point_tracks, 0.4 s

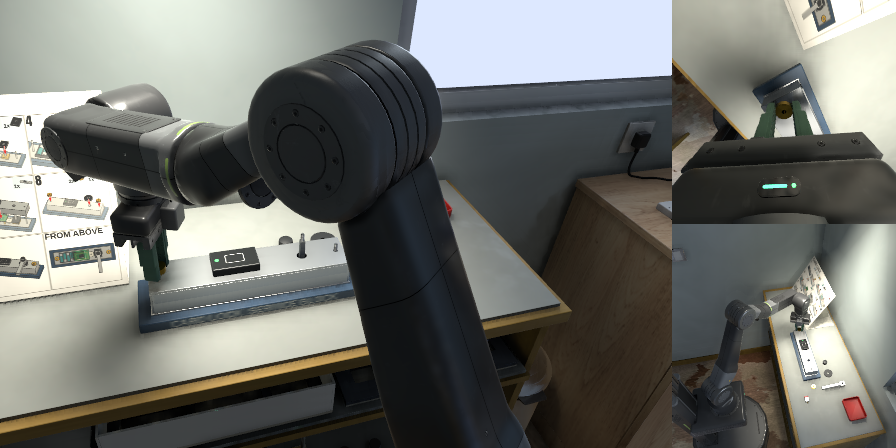R -257 59 744, -7 81 58, 9 -57 82, 23. Base. Camera 587, 7 -81 -58
0: (143.7, 193.4, 0.675)
1: (149.6, 274.2, 0.726)
2: (160.8, 255.1, 0.762)
base: (0.000, 0.000, 0.000)

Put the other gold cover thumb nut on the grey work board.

0: (144.1, 192.7, 0.674)
1: (153.9, 268.4, 0.735)
2: (157.7, 259.5, 0.751)
